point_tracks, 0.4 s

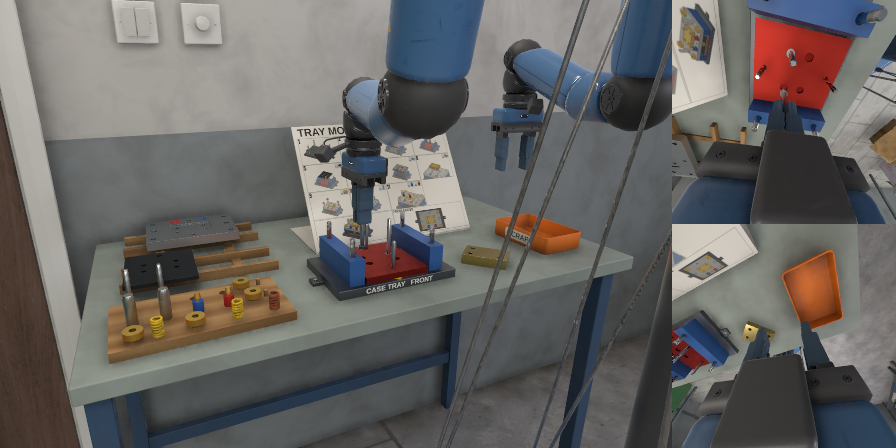R 394 -133 1025, 1 95 31, 98 -7 17, 47. L 51 -14 896, 0 95 31, 40 28 -87, 7. Base. Camera 384, -1 -95 -31
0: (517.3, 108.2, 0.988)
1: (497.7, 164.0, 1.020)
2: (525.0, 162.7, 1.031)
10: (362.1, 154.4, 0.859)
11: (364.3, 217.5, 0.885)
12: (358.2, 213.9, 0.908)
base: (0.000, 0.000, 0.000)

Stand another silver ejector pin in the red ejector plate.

0: (517.2, 108.1, 0.988)
1: (497.6, 164.0, 1.019)
2: (524.9, 162.6, 1.031)
10: (361.9, 158.7, 0.861)
11: (363.4, 221.0, 0.890)
12: (358.9, 218.1, 0.908)
